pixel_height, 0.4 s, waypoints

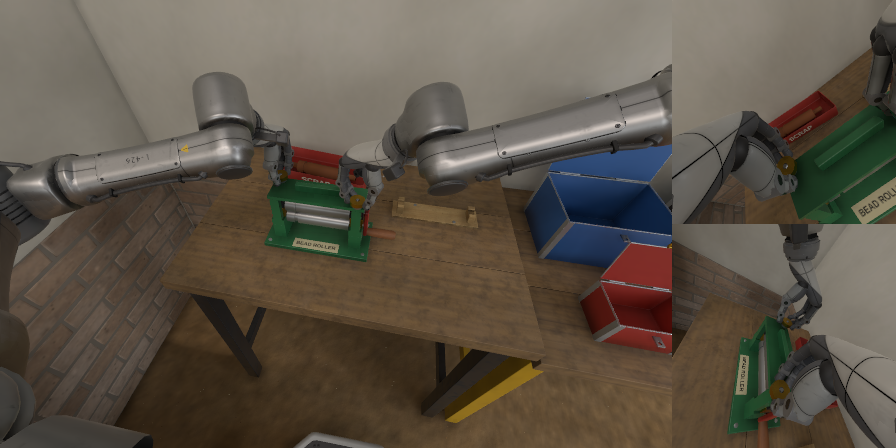R 45 411 442, 0 100 0, -76 0 65, 23, tips 15 31 135, 26 70 136, 7 69 136, -11 44 71. L -123 411 523, 0 100 0, -24 0 -97, 24, tips 15 -30 135, 25 -70 136, 7 -71 136, -11 -65 131. Base. Head 9 47. Camera 572, 0 74 67, 100 0 0

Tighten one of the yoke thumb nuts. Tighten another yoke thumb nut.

R357198162500501500483t506547475i495472489m499476488r500500495 L279173160500502500483t506452475i496528488m499517492r500501500 B500500500
